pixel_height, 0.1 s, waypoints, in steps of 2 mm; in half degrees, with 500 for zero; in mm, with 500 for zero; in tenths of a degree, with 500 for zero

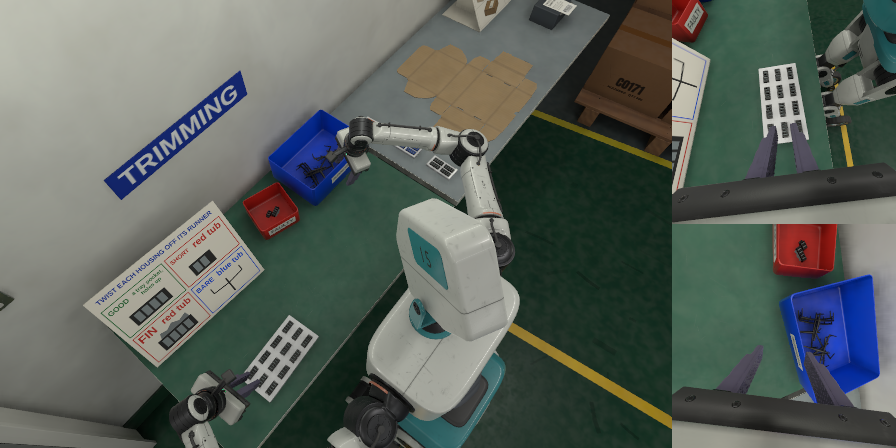R -21 1180 821, -19 96 20, -42 -26 87, 72. L -275 1221 194, 27 88 39, 81 1 -58, 23. Base. Camera 2141, -4 88 47, 100 4 0

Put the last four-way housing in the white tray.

R347172481498500498500 L244384462499501500500 B500500500
